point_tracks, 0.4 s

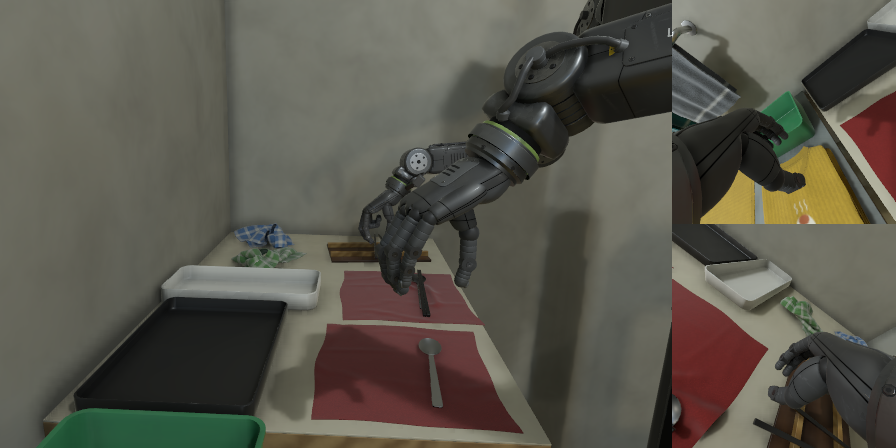R 99 34 1151, 4 100 6, -100 4 -2, 22, tips 13 22 104, 20 56 105, 5 56 105, -8 34 55, -18 33 50. L 89 50 464, -2 97 24, 99 -1 12, 50, tips 12 -8 104, 18 -71 106, 3 -71 105, -10 -71 102, -23 -73 92. Base. Camera 373, 2 -97 -24
0: (375.2, 186.6, 1.145)
1: (385.8, 237.2, 1.152)
2: (368.3, 237.9, 1.151)
3: (0.013, 0.022, 0.104)
4: (0.020, 0.056, 0.105)
5: (0.005, 0.056, 0.105)
6: (-0.008, 0.034, 0.055)
7: (-0.018, 0.033, 0.050)
10: (436.8, 148.6, 0.436)
11: (463.6, 274.8, 0.468)
12: (392.1, 276.3, 0.460)
13: (0.012, -0.008, 0.104)
14: (0.018, -0.071, 0.106)
15: (0.003, -0.071, 0.105)
16: (-0.010, -0.071, 0.102)
17: (-0.023, -0.073, 0.092)
base: (0.000, 0.000, 0.000)

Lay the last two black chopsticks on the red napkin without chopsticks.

0: (384.3, 175.5, 1.215)
1: (390.4, 222.4, 1.244)
2: (374.2, 222.2, 1.242)
3: (0.012, 0.022, 0.104)
6: (-0.008, 0.034, 0.056)
10: (436.5, 148.5, 0.436)
11: (463.4, 274.7, 0.468)
12: (391.8, 276.2, 0.460)
15: (0.003, -0.070, 0.105)
